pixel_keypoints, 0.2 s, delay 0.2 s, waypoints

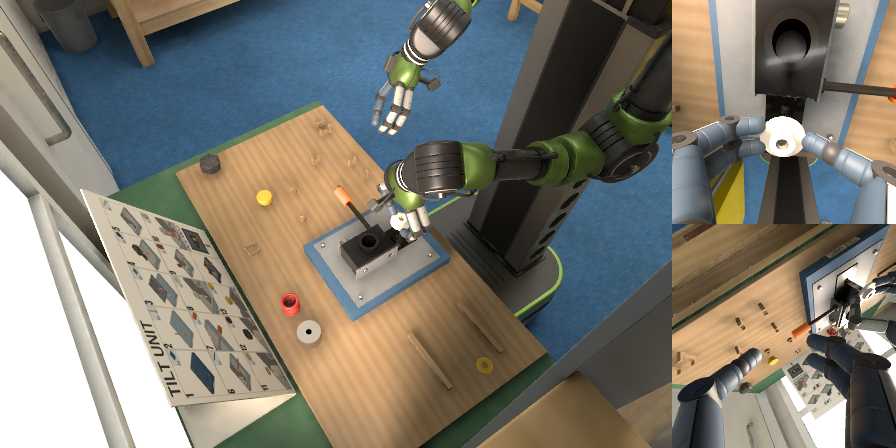R 99 -217 1023, -37 86 34, 29 45 -84, 48, tips 0 -33 146, 12 32 147, -12 32 147. L 130 -1 955, 3 60 80, -53 -67 52, 32, tips 0 25 129, 12 -25 130, -12 -24 130. Base. Camera 886, -4 -55 -83

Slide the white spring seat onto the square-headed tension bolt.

R568268500538341503551356498t500500500i500500500m500500500 L565462539556506532567524541t500493497i500507497m500504499 B500500501
